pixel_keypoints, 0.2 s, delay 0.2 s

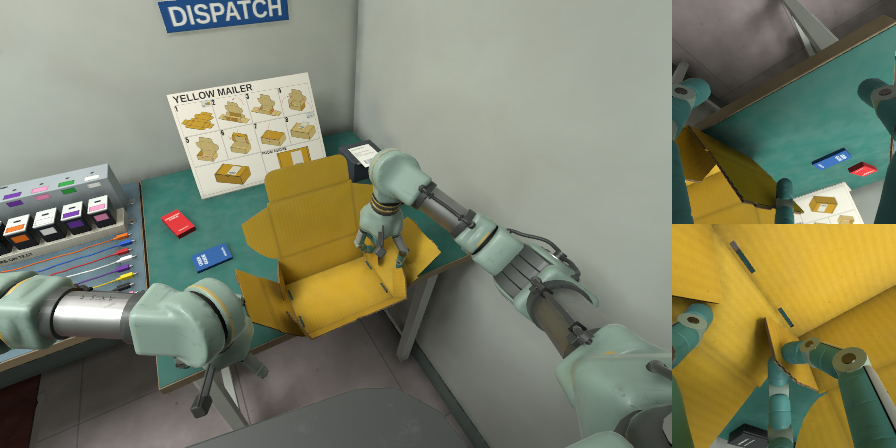R 89 56 759, -6 62 78, -79 -51 34, 41, tips 0 -72 147, 7 2 142, -7 -2 141. L -187 213 570, -16 44 88, -90 30 -31, 131, tips 0 74 146, 64 -37 147, -64 -36 146. Base. Head -18 44. Camera 1430, 0 -72 -69

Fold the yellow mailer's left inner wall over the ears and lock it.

R545486502544542505528527498t500500500i489497494m510501495 L414638516377683515457633511t500501500i499501499m501499500 B500500500
